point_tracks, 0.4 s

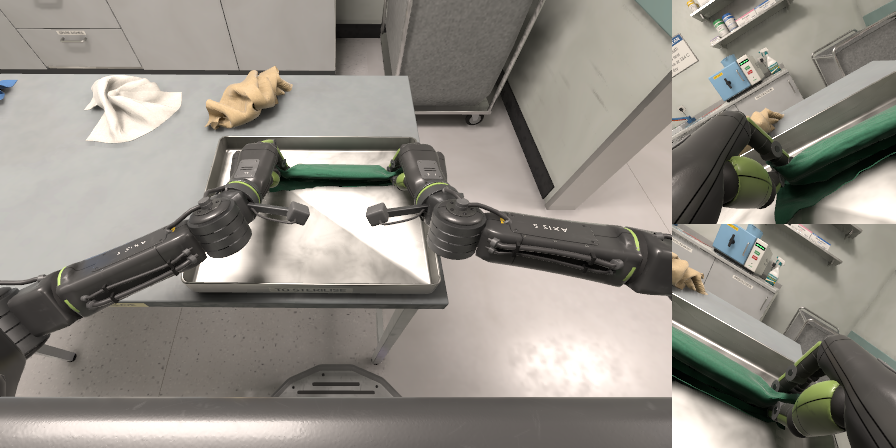R 114 -98 627, -16 0 99, 1 -100 0, 0, tips 15 38 125, 25 49 125, 6 50 125, -10 43 56, -22 42 51. L -105 -99 627, 18 0 98, 0 100 0, 0, tips 7 -55 118, 25 -48 125, 6 -67 123, -10 -43 56, -22 -42 51. Base. Head 0 58. Camera 1327, 0 -53 -85
0: (420.6, 160.5, 0.509)
1: (394.4, 177.4, 0.627)
2: (394.5, 167.0, 0.627)
3: (0.015, 0.038, 0.125)
4: (0.025, 0.049, 0.125)
5: (0.006, 0.050, 0.125)
6: (-0.010, 0.043, 0.056)
7: (-0.022, 0.042, 0.051)
10: (254.0, 159.4, 0.509)
11: (280.7, 176.8, 0.627)
12: (280.6, 166.5, 0.627)
13: (0.007, -0.055, 0.118)
14: (0.025, -0.048, 0.125)
15: (0.006, -0.067, 0.123)
16: (-0.010, -0.043, 0.056)
17: (-0.022, -0.042, 0.051)
base: (0.000, 0.000, 0.000)
head: (0.000, 1.012)

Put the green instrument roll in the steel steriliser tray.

0: (420.9, 169.4, 0.508)
1: (394.9, 181.0, 0.627)
2: (395.1, 170.5, 0.626)
3: (0.020, 0.076, 0.106)
4: (0.017, 0.031, 0.117)
5: (0.005, 0.035, 0.116)
6: (-0.010, 0.044, 0.055)
7: (-0.021, 0.041, 0.051)
10: (253.1, 168.2, 0.508)
11: (280.0, 180.3, 0.626)
12: (279.9, 169.9, 0.625)
13: (0.019, -0.073, 0.108)
14: (0.018, -0.032, 0.117)
15: (0.006, -0.061, 0.121)
17: (-0.021, -0.041, 0.052)
